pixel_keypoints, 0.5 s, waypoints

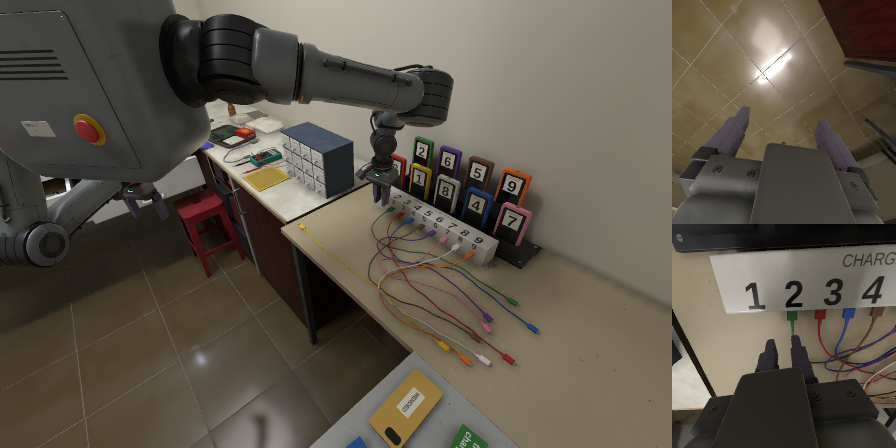R 153 -81 1043, 6 78 62, 73 39 -56, 22. L -630 -34 1045, 5 78 62, 98 7 -18, 94. Base. Camera 672, -5 -78 -62

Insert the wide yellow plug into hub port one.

R510423490505469482517470498 L299438500 B500500500
